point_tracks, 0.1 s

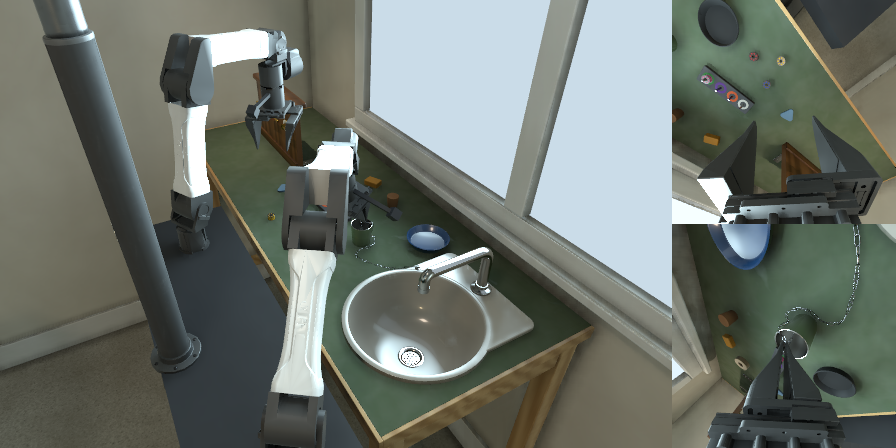R 66 -12 1114, 13 38 91, -63 75 -22, 3. L -164 -201 1198, 1 81 58, -99 -9 15, 75. Camera 1538, -2 -81 -59
0: (358.5, 195.7, 1.005)
1: (365.7, 214.2, 1.117)
2: (359.8, 221.4, 1.112)
10: (266.6, 99.2, 1.128)
11: (253.4, 143.3, 1.205)
12: (289.2, 145.7, 1.191)

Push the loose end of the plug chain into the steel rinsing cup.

0: (357.9, 199.2, 1.014)
1: (364.7, 218.2, 1.126)
2: (359.4, 224.6, 1.121)
10: (266.6, 99.3, 1.128)
11: (253.3, 143.3, 1.205)
12: (289.2, 145.8, 1.191)
